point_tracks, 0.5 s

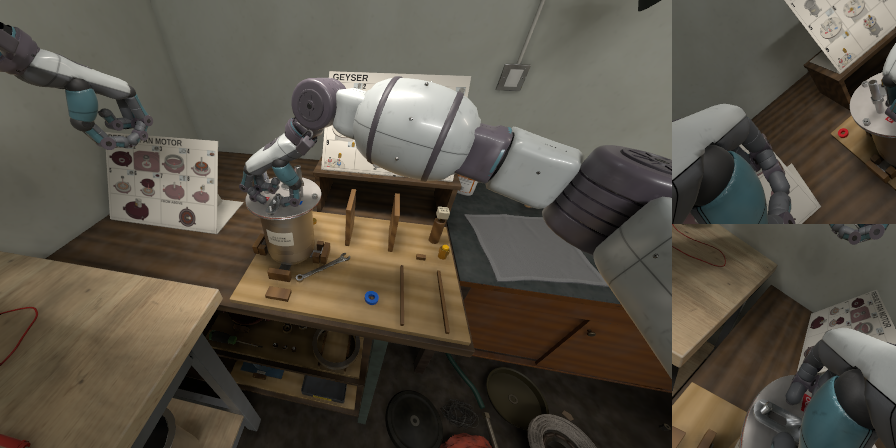R -144 -47 596, 0 77 64, -97 -14 17, 19, tips 24 31 133, 25 85 135, 9 54 92. L -413 -157 509, 0 77 64, -37 59 -71, 0, tips 24 -47 133, 28 -64 135, 9 -55 85. Base. Head 11 40. Camera 576, 0 -77 -64
0: (264.9, 155.0, 0.519)
1: (281.5, 204.1, 0.593)
2: (266.1, 201.9, 0.599)
3: (0.024, 0.031, 0.133)
4: (0.025, 0.085, 0.135)
5: (0.009, 0.054, 0.092)
10: (92.6, 76.8, 0.432)
11: (124.4, 146.7, 0.502)
12: (133.9, 143.0, 0.516)
13: (0.024, -0.047, 0.133)
14: (0.028, -0.064, 0.135)
15: (0.009, -0.055, 0.085)
base: (0.000, 0.000, 0.000)
head: (0.189, 0.694)

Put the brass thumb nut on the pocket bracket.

0: (262.3, 140.6, 0.500)
1: (279.8, 193.2, 0.573)
2: (263.9, 191.1, 0.580)
4: (0.025, 0.086, 0.135)
13: (0.025, -0.049, 0.132)
14: (0.029, -0.064, 0.135)
